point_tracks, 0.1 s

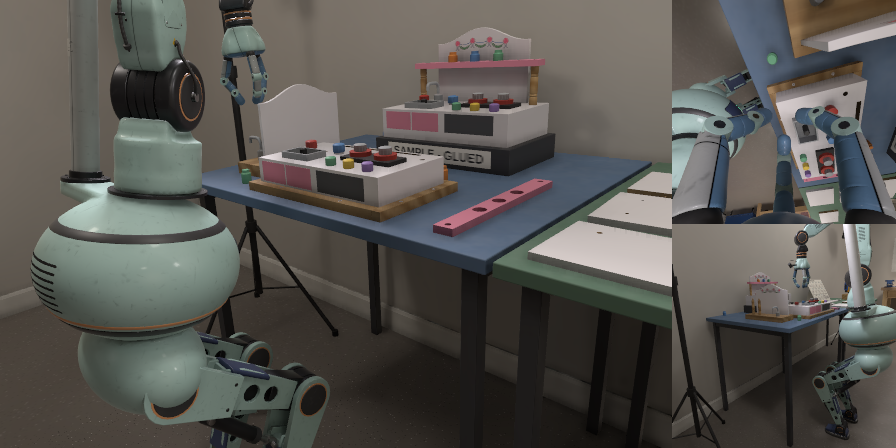R -189 -285 1162, 13 95 28, 99 -12 -6, 32, tips 0 -24 146, 21 12 147, -21 12 147. Base. Camera 1060, -7 -94 -32
0: (241.2, 40.2, 1.129)
1: (239.5, 97.8, 1.164)
2: (262.2, 94.7, 1.161)
3: (0.000, -0.024, 0.146)
4: (0.021, 0.012, 0.147)
5: (-0.021, 0.012, 0.147)
base: (0.000, 0.000, 0.000)

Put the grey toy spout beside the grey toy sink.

0: (231.0, 35.4, 1.179)
1: (229.9, 90.8, 1.214)
2: (251.3, 87.8, 1.207)
4: (0.020, 0.011, 0.147)
